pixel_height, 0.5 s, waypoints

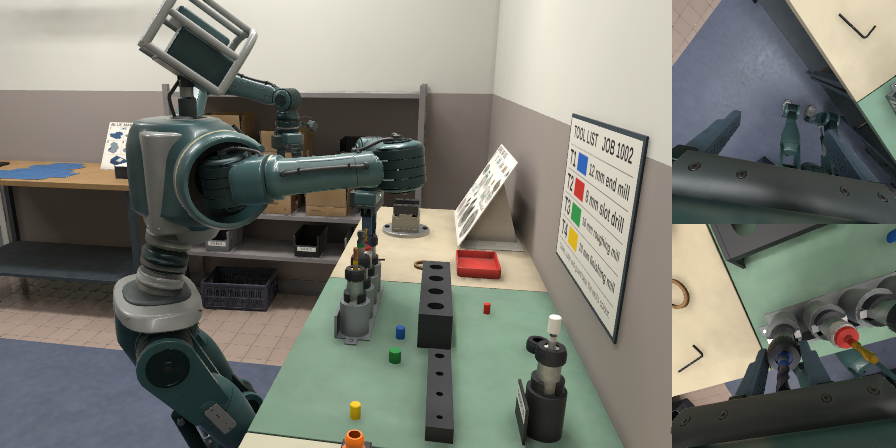R 79 380 1215, 0 100 0, -26 0 -96, 41. L -133 282 1506, 0 100 0, 43 0 -90, 110. Base. Camera 512, 0 27 96, 100 0 0

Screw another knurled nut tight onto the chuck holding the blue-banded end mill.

R368237133500502500511 L288174231 B500500500
